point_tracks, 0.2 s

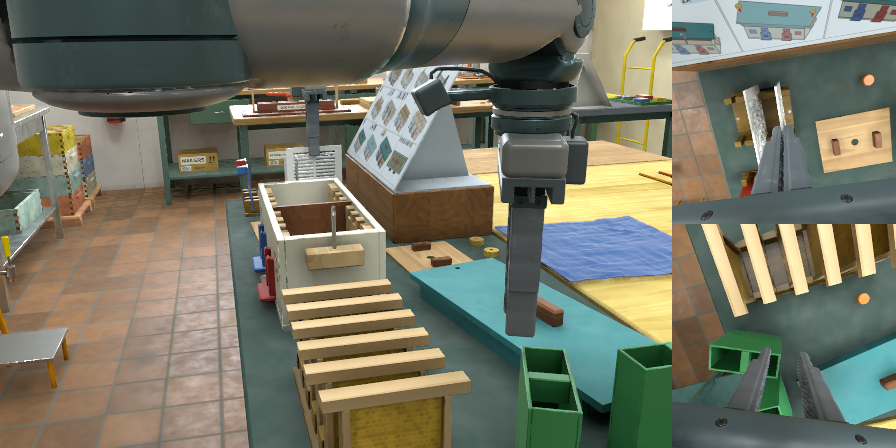R 167 79 575, 3 96 29, 22 -29 93, 35. L -50 -167 1426, 3 95 31, 19 30 -94, 2. Base. Camera 393, -3 -96 -29
0: (526.0, 181.3, 0.540)
1: (519.8, 323.3, 0.549)
2: (516.6, 297.8, 0.601)
10: (310.6, 95.3, 1.389)
11: (313.5, 150.1, 1.416)
12: (312.0, 148.3, 1.436)
base: (0.000, 0.000, 0.000)

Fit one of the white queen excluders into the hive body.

0: (525.9, 181.3, 0.540)
1: (519.8, 323.4, 0.549)
2: (516.6, 297.9, 0.600)
10: (309.4, 72.4, 1.375)
11: (312.3, 128.1, 1.402)
12: (310.9, 126.7, 1.421)
